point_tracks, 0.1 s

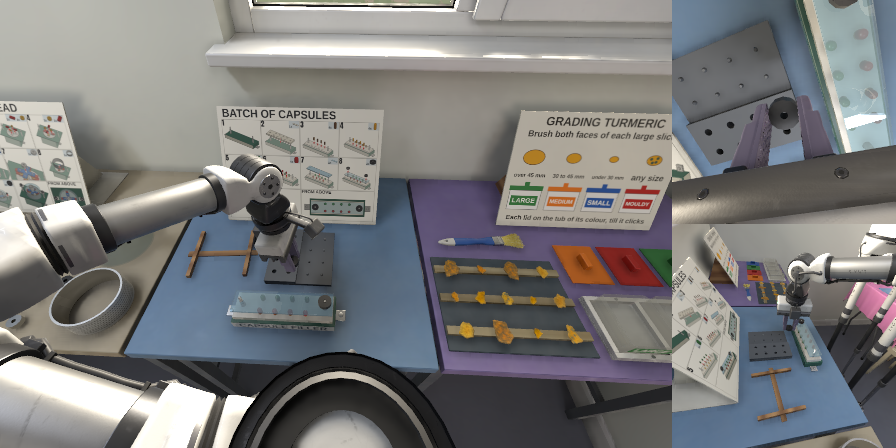R -95 78 601, 13 66 74, -17 75 -64, 25. Base. Camera 605, 0 -65 -76
0: (274.6, 221.9, 0.513)
1: (293.8, 250.6, 0.615)
2: (288.1, 267.9, 0.587)
base: (0.000, 0.000, 0.000)

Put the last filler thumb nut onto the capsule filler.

0: (248.1, 237.3, 0.489)
1: (268.3, 263.7, 0.593)
2: (270.9, 277.1, 0.572)
